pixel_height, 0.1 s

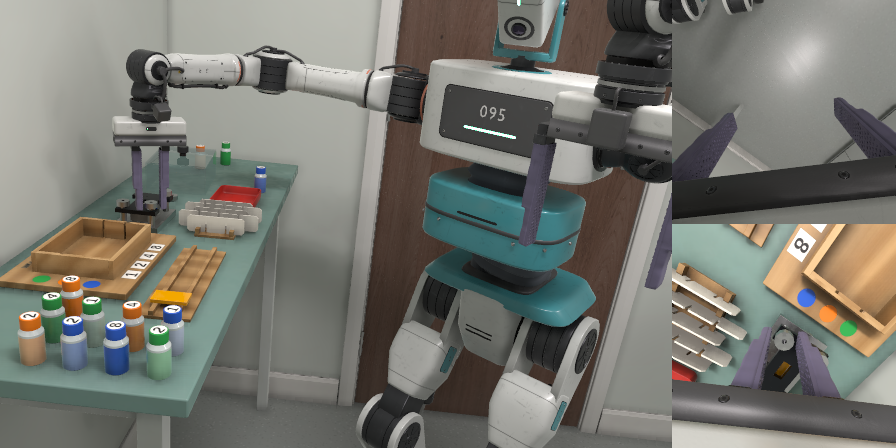R -330 394 1119, 0 100 0, -92 0 -39, 33. L 297 228 603, 0 100 0, 74 0 -67, 128. Base. Camera 457, 3 34 94, 100 -9 0

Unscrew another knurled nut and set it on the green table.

R150201063500559500500 B500500500
